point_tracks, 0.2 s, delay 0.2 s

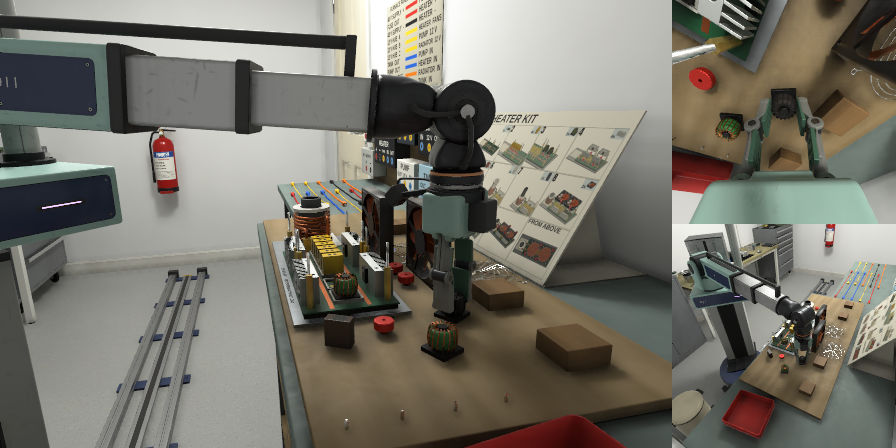R 150 90 584, 3 97 24, 70 -19 69, 32. Base. Camera 276, -3 -97 -24
0: (454.4, 201.4, 0.556)
1: (440.8, 299.1, 0.566)
2: (461.9, 287.3, 0.602)
base: (0.000, 0.000, 0.000)

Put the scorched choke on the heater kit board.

0: (453.9, 202.2, 0.556)
1: (437.5, 301.2, 0.562)
2: (463.7, 286.6, 0.606)
